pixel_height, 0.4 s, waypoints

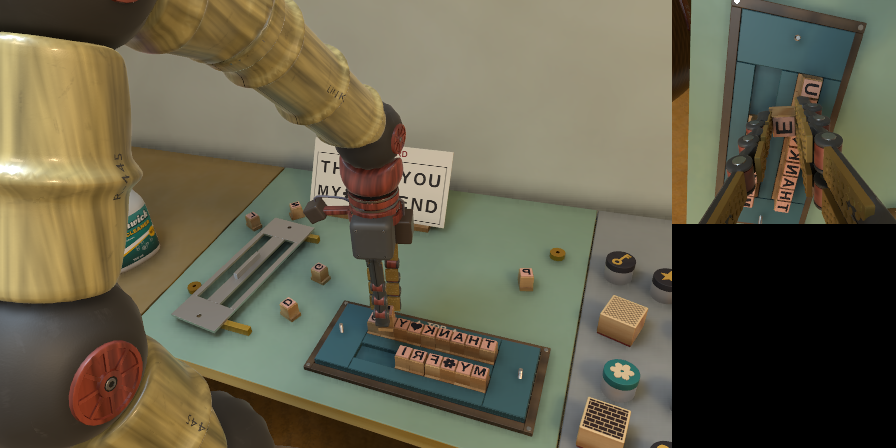R 3 582 611, 0 100 1, 20 -1 98, 21. Base. Camera 675, -7 57 82, 99 11 0

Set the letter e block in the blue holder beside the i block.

R383333061499526500497 B500500500
